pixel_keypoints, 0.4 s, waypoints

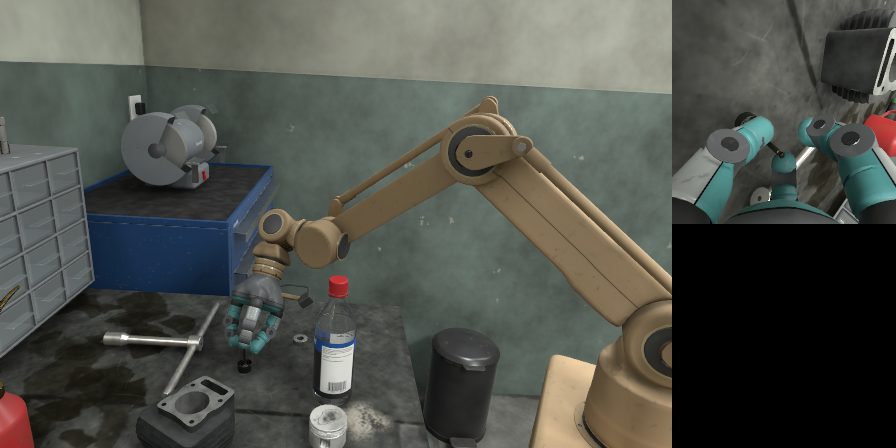R -166 213 853, -26 91 -31, -76 -39 -52, 26, tips 0 -21 123, 21 12 120, -21 12 121. Camera 550, 5 -95 -32

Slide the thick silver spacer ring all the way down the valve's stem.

R434563505426659507402647504t500493496i504502499m497502498
